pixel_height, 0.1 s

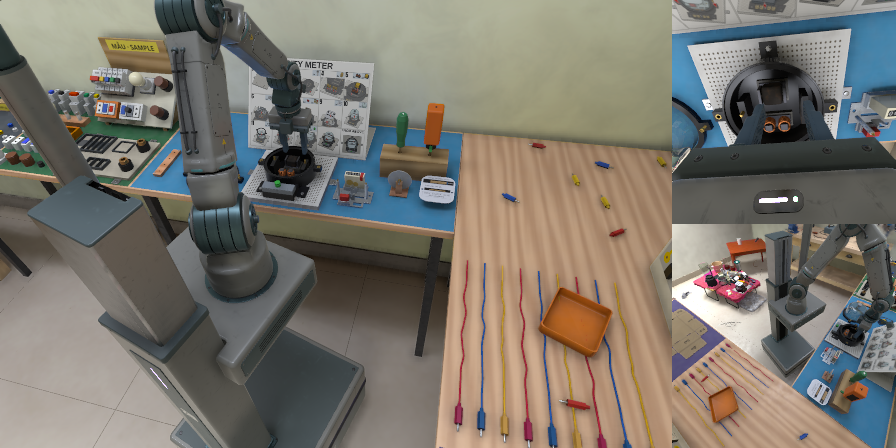R -161 728 1012, 0 100 0, 97 0 -25, 47. Base. Camera 824, -4 72 69, 100 6 0

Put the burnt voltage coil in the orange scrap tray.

R290149085500500500500 B500500500
